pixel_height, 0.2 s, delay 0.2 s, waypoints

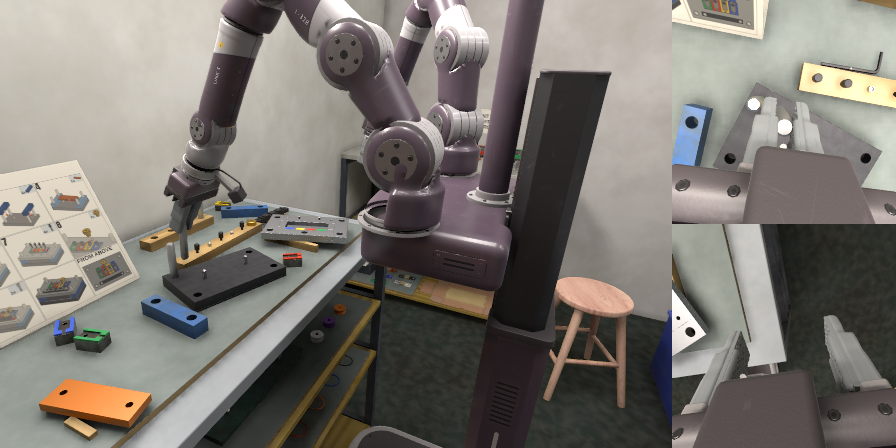R 106 263 1237, -27 96 12, 43 1 90, 70. L -307 315 782, -41 89 18, 43 2 90, 15. Base. Camera 462, 1 36 93, 100 -3 0

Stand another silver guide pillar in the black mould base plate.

R367157197 L186240135502498498493 B500500500
